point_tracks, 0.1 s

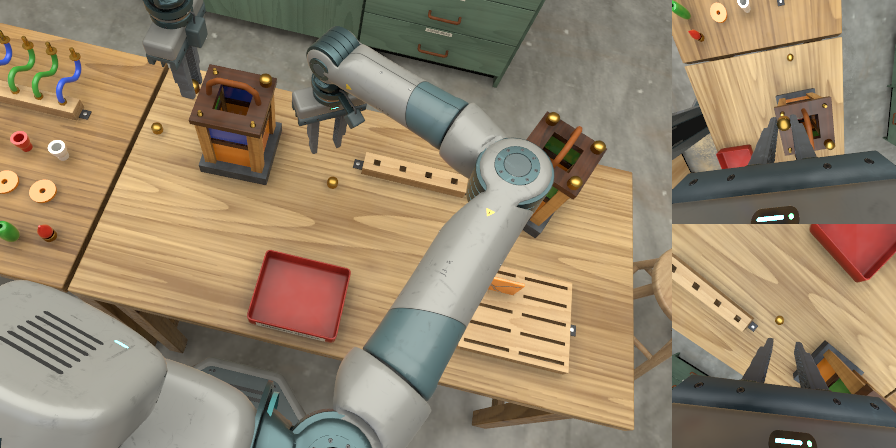R -22 -166 1070, -8 40 91, -94 27 -20, 40. L -260 -250 937, -8 40 91, 24 -88 40, 24. Base. Camera 1053, 8 -40 -91
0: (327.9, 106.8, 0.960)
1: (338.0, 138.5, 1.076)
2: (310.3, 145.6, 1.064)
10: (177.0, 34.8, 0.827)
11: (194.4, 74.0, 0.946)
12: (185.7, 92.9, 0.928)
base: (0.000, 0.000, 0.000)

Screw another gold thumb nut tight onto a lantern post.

0: (336.6, 134.4, 1.012)
1: (341.8, 157.1, 1.132)
2: (322.4, 173.7, 1.112)
10: (180.0, 40.6, 0.831)
11: (194.6, 84.4, 0.944)
12: (191.4, 93.2, 0.936)
